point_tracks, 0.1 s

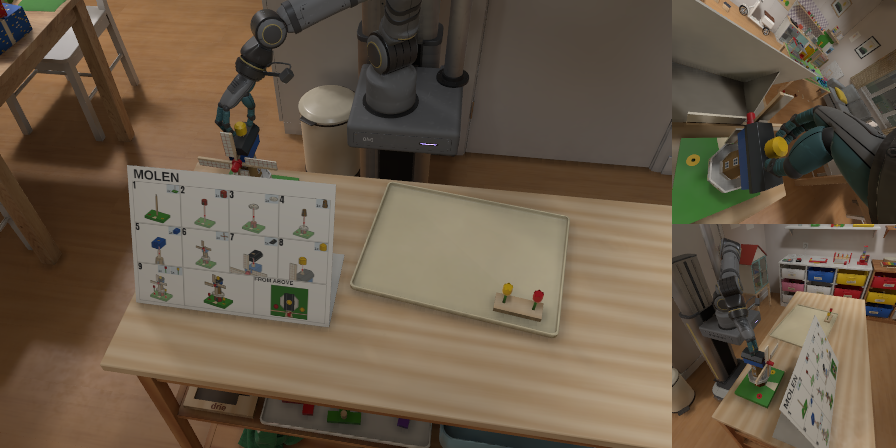R -206 -211 1291, 5 66 75, -84 44 -32, 31, tips 13 18 105, 20 61 105, 5 61 106. Base. Camera 1055, -5 -66 -75
0: (229.0, 78.5, 1.201)
1: (249.8, 120.7, 1.299)
2: (228.8, 129.8, 1.283)
3: (0.013, 0.018, 0.105)
4: (0.020, 0.061, 0.105)
5: (0.005, 0.061, 0.106)
base: (0.000, 0.000, 0.000)

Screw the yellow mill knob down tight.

0: (228.7, 78.0, 1.200)
1: (245.6, 117.9, 1.305)
2: (231.8, 131.6, 1.276)
